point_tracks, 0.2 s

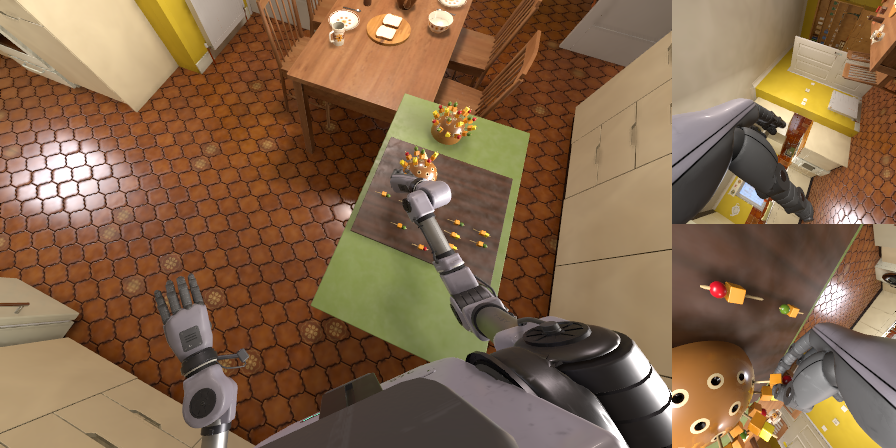R 259 -196 858, 22 -73 64, -82 22 53, 1, tips 14 35 124, 21 59 125, 5 45 62, -12 43 56, -28 41 51. L -355 186 549, -63 -27 73, -1 94 34, 96, tips 15 12 123, 26 -105 124, 5 -106 125, -16 -106 122, -40 -102 103. Base. Camera 840, 0 -31 -95
0: (401.7, 192.1, 0.780)
1: (405.3, 171.0, 0.852)
2: (399.8, 172.8, 0.863)
3: (0.014, 0.035, 0.124)
4: (0.021, 0.059, 0.125)
5: (0.005, 0.045, 0.062)
6: (-0.012, 0.043, 0.056)
7: (-0.028, 0.041, 0.051)
10: (199.5, 329.0, 0.462)
11: (195.1, 317.7, 0.569)
12: (185.0, 278.7, 0.529)
13: (0.015, 0.012, 0.123)
14: (0.026, -0.105, 0.124)
15: (0.005, -0.106, 0.125)
16: (-0.016, -0.106, 0.122)
17: (-0.040, -0.102, 0.103)
base: (0.000, 0.000, 0.000)

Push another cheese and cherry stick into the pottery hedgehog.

0: (402.3, 192.3, 0.782)
1: (405.7, 171.2, 0.854)
2: (400.5, 173.0, 0.864)
3: (0.019, 0.058, 0.114)
4: (0.019, 0.036, 0.114)
10: (199.7, 329.0, 0.462)
11: (195.2, 317.7, 0.569)
12: (185.2, 278.7, 0.529)
